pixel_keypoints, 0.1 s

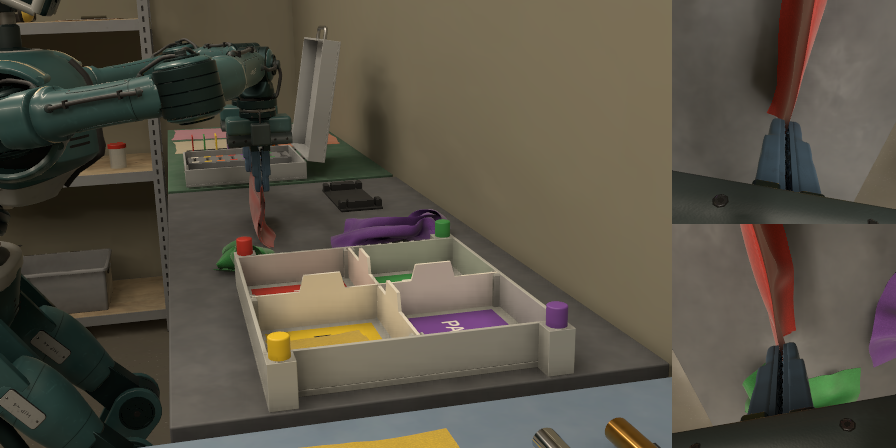R -131 -70 1426, 3 96 27, 98 -9 18, 2. L -169 -118 1609, 3 97 26, -98 8 -18, 2. Base. Camera 401, -4 -97 -25

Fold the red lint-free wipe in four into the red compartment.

R414350500410451500426449501 L405332500405422501413422500 B500500500
